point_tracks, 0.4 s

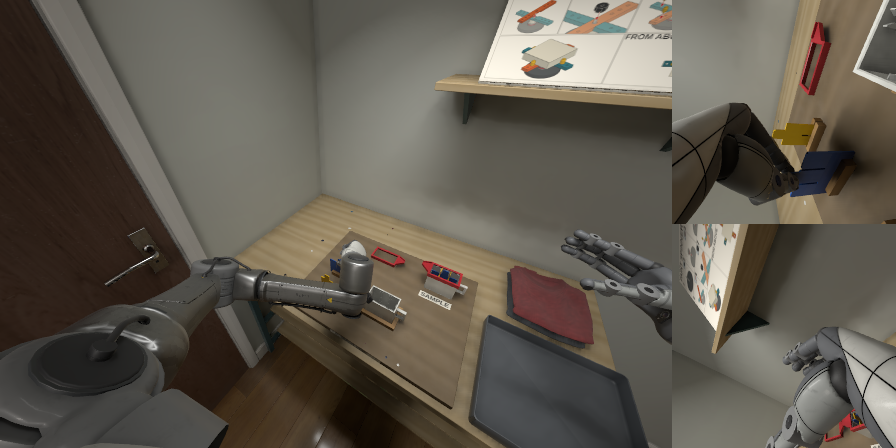R 405 55 367, -82 -43 37, 55 -46 69, 104, tips 9 -10 133, 25 112 135, 7 113 135, -11 113 131. L 20 124 768, -50 29 81, -60 57 -57, 0, tips 17 -41 135, 18 -55 136, 7 -47 72, -11 -44 64. Base. Camera 1471, 0 -79 -62
0: (690.4, 298.8, 0.323)
1: (595.7, 281.9, 0.324)
2: (579.1, 238.0, 0.410)
3: (0.009, -0.010, 0.133)
4: (0.025, 0.112, 0.135)
5: (0.007, 0.113, 0.135)
6: (-0.011, 0.113, 0.131)
10: (362.3, 253.4, 0.670)
11: (339.1, 261.7, 0.762)
12: (342.6, 257.8, 0.774)
13: (0.017, -0.041, 0.135)
14: (0.018, -0.055, 0.136)
15: (0.007, -0.047, 0.072)
16: (-0.011, -0.044, 0.064)
base: (0.000, 0.000, 0.000)

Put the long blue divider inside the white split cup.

0: (690.4, 298.7, 0.323)
1: (595.5, 282.0, 0.324)
2: (579.1, 237.9, 0.410)
10: (364.6, 245.7, 0.645)
11: (340.4, 255.4, 0.737)
12: (344.0, 251.5, 0.748)
13: (0.018, -0.050, 0.132)
14: (0.019, -0.047, 0.134)
15: (0.007, -0.048, 0.069)
16: (-0.011, -0.045, 0.062)
